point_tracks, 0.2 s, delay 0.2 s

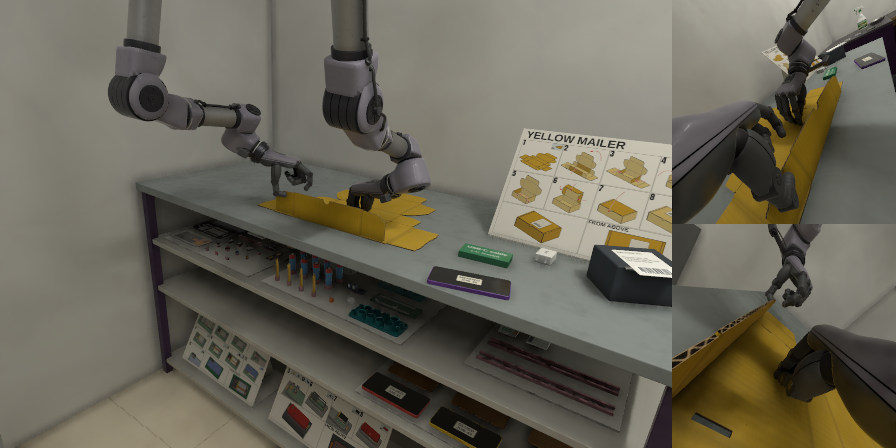R 51 -21 1211, -27 76 58, -72 -56 40, 0, tips 14 51 120, 21 54 126, 5 52 125, -11 51 122, -29 52 110. L -111 -85 1220, 30 93 20, -95 30 0, 32, tips 12 -15 112, 24 -79 113, 5 -43 74, -11 -40 66, -27 -38 59. Base. Camera 406, 3 -94 -34
0: (367.0, 179.7, 1.141)
1: (355.9, 217.4, 1.207)
2: (350.6, 213.3, 1.215)
3: (0.014, 0.051, 0.120)
4: (0.021, 0.054, 0.126)
5: (0.005, 0.052, 0.125)
6: (-0.011, 0.051, 0.122)
7: (-0.029, 0.052, 0.110)
10: (281.3, 150.9, 1.196)
11: (286.2, 195.3, 1.220)
12: (303.9, 189.7, 1.220)
13: (0.012, -0.015, 0.112)
14: (0.024, -0.079, 0.113)
15: (0.005, -0.043, 0.074)
16: (-0.011, -0.040, 0.066)
17: (-0.027, -0.038, 0.059)
base: (0.000, 0.000, 0.000)

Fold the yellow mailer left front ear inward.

0: (365.0, 185.8, 1.140)
1: (354.8, 223.8, 1.204)
2: (349.4, 219.9, 1.212)
3: (0.017, 0.067, 0.111)
4: (0.019, 0.036, 0.118)
5: (0.005, 0.042, 0.122)
6: (-0.012, 0.051, 0.122)
10: (274.7, 153.0, 1.214)
11: (282.3, 196.4, 1.238)
12: (299.7, 189.7, 1.236)
13: (0.015, -0.013, 0.112)
14: (0.023, -0.079, 0.113)
